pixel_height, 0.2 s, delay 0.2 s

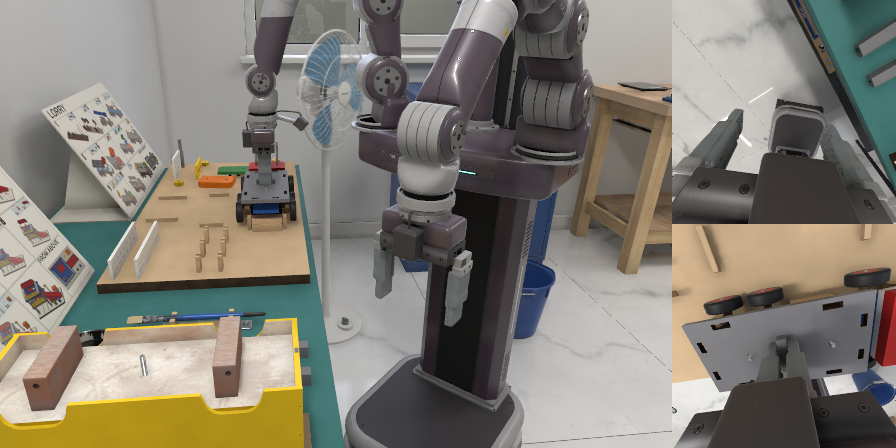R -161 378 1138, 0 100 0, -11 0 99, 11. L 110 359 582, 0 100 0, -79 0 62, 94. Base. Camera 483, 0 40 92, 100 -1 0

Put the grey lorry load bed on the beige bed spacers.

R265180100500500500496 L416298124500500500500 B500500500
